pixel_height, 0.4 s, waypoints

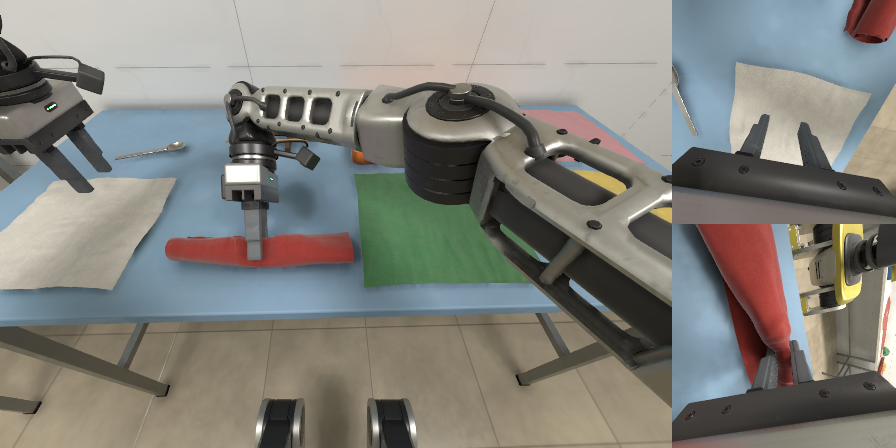R -118 319 227, 2 69 -72, 1 -72 -69, 17. L -387 255 329, 0 100 0, 2 0 -100, 41. Base. Head 0 49. Camera 345, 0 75 66, 100 0 0

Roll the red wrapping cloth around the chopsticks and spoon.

R255250030500500500521 L090174089 B500500500 E500500
